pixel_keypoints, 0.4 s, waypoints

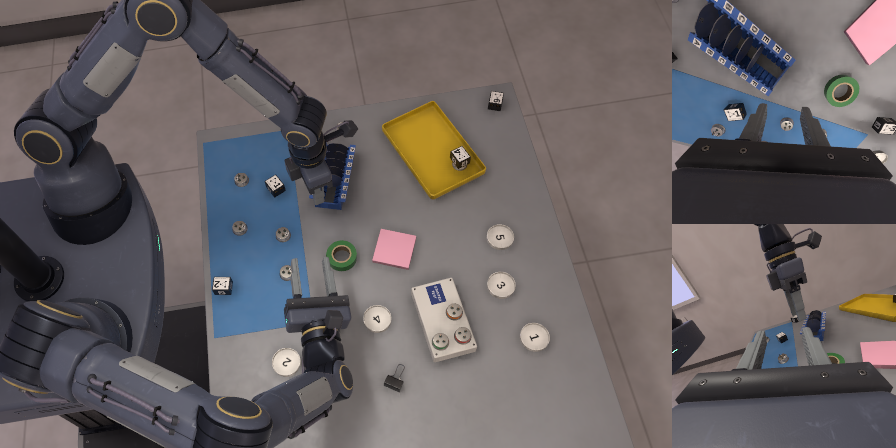R -47 77 1310, -15 -86 48, 97 -3 23, 48. L -45 -72 1431, 5 47 88, 39 80 -45, 44. Base. Camera 1326, -7 -48 -87

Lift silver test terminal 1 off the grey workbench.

R482651500457562501492559500 L437438509450504508442465509 B500500500
